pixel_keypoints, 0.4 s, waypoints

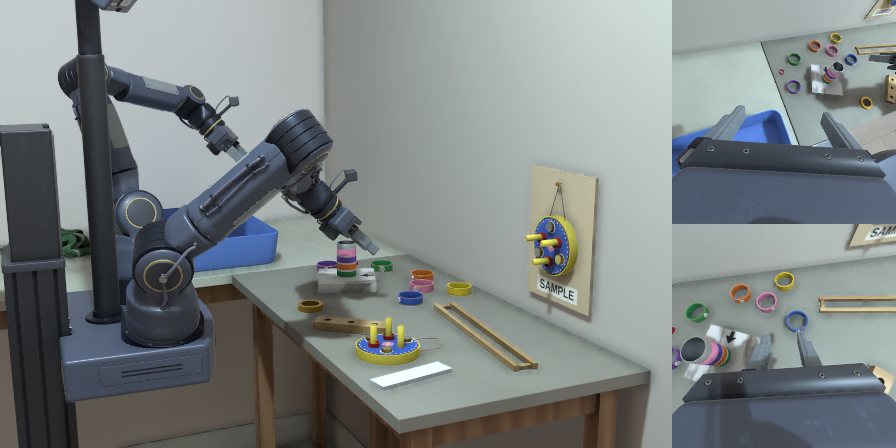R 71 49 1910, 67 62 40, 36 19 -91, 38. L -222 -151 2229, 70 71 8, -2 12 -99, 110. Base. Camera 579, -1 -98 -21

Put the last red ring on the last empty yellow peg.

R491465549518509552531515555 L374362522408413533405404530
